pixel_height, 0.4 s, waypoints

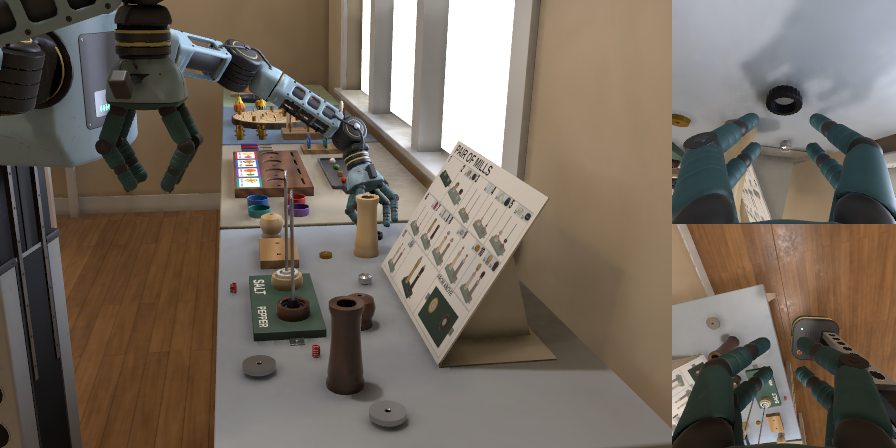R -209 201 797, 0 100 0, -100 0 5, 27, tips 18 -22 132, 19 21 131, -19 21 131, -19 -21 131. L 100 497 1558, 30 82 -49, 85 0 53, 52, tips 18 34 131, 19 -34 131, -19 -34 131, -19 34 131. Base. Camera 542, 0 31 95, 100 -1 0

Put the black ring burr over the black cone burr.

R152174341t500499500i500500501m500500500r500500499 L376228026500500500501t500500500i500500500m500501500r500500500 B500500500
